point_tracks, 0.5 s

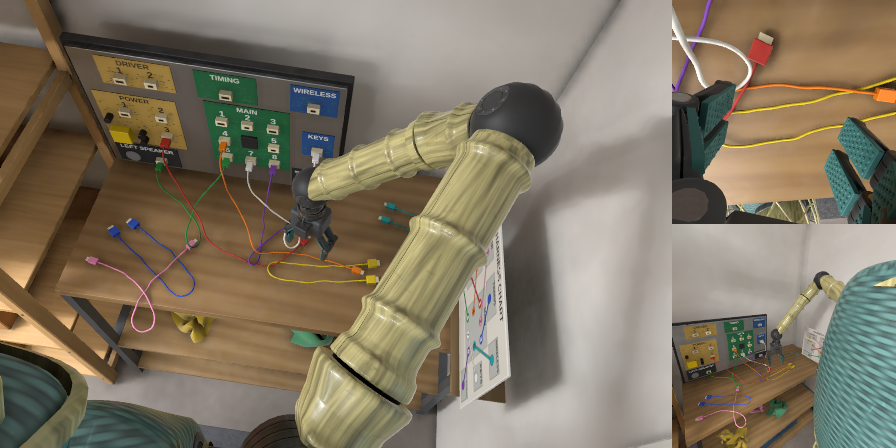R -65 44 1242, -7 52 85, 87 45 -20, 85. Camera 1954, 8 -52 -85
0: (310.1, 215.0, 1.139)
1: (290.7, 231.2, 1.252)
2: (327.2, 250.5, 1.231)

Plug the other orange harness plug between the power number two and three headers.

0: (310.0, 212.2, 1.165)
1: (292.1, 226.2, 1.281)
2: (326.6, 246.9, 1.257)
